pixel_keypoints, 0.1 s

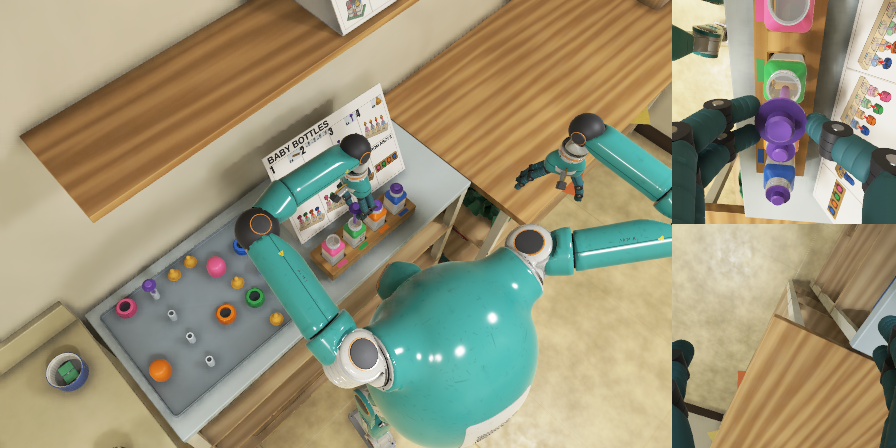R 536 -88 1407, -1 49 87, -95 -27 13, 126, tips 0 -75 146, 12 74 147, -12 74 147. L 51 -46 1466, 3 52 85, -68 -61 40, 30, tips 0 23 146, 12 -25 147, -12 -24 146. Base. Camera 1453, 2 -49 -87

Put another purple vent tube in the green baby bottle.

R728405500 L517442520513475517522487521t500496499i500504499m500502499
